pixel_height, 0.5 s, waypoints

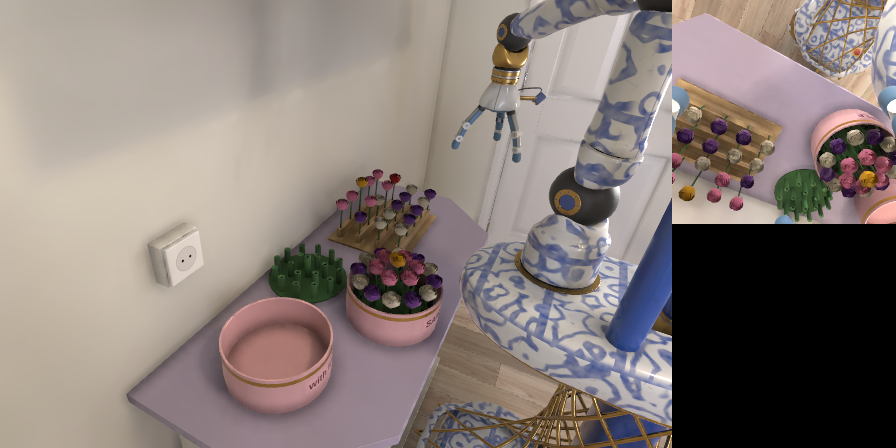R 383 355 979, 0 100 0, -51 0 -86, 142, tips 0 -82 147, 71 41 147, -71 41 147. Base. Camera 725, 2 52 86, 100 -3 0

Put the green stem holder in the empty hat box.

R489144371500500500500 B506519500
